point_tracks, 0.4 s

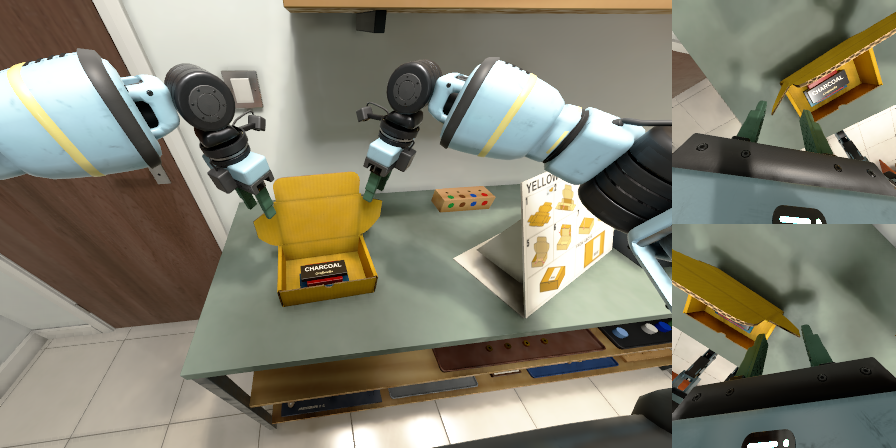R 87 -76 503, -18 67 72, 57 -53 63, 48. L -155 -35 456, 12 64 76, 83 36 -43, 48. Base. Head -7 42. Camera 485, 0 -74 -67
0: (393.4, 138.7, 0.417)
1: (366.7, 195.8, 0.482)
2: (380.5, 182.7, 0.525)
10: (230.8, 154.6, 0.365)
11: (270.4, 211.6, 0.441)
12: (247.8, 200.6, 0.470)
base: (0.000, 0.000, 0.000)
head: (-0.120, 0.734)

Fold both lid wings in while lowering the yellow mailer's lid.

0: (392.2, 153.1, 0.436)
1: (366.6, 206.2, 0.500)
2: (380.0, 192.8, 0.543)
10: (235.0, 169.3, 0.386)
11: (272.1, 221.2, 0.462)
12: (250.4, 210.2, 0.492)
